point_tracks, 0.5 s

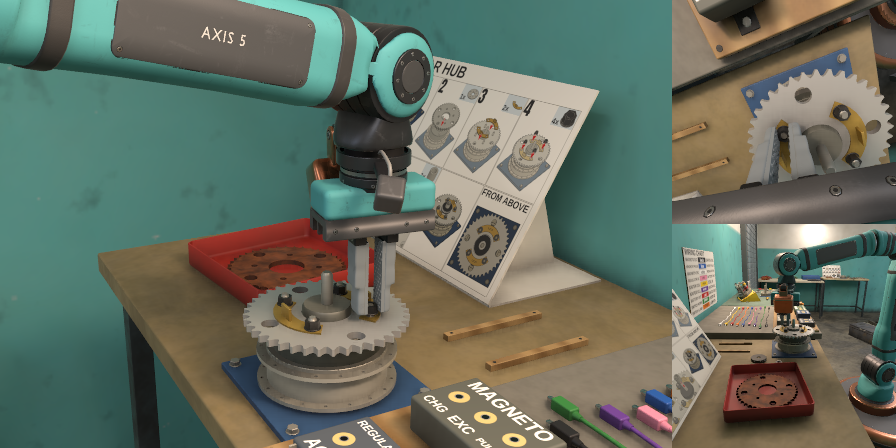R 34 74 822, -1 95 32, -94 10 -33, 12. Base. Camera 438, 0 -95 -32
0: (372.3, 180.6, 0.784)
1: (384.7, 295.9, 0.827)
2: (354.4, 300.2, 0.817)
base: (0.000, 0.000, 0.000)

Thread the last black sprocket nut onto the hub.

0: (371.8, 181.9, 0.784)
1: (376.9, 302.2, 0.816)
2: (362.9, 295.7, 0.830)
